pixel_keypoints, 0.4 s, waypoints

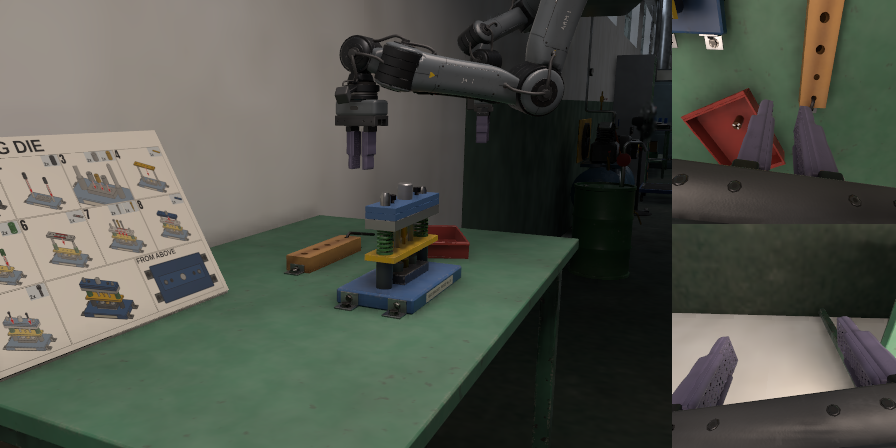R 415 -244 1855, 0 98 18, -27 17 -95, 94. L 50 -121 1300, 0 99 17, -81 -10 58, 22. Base. Camera 1160, 0 -98 -18

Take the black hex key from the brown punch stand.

R646306500 L514358556506443555522446555 B500500500
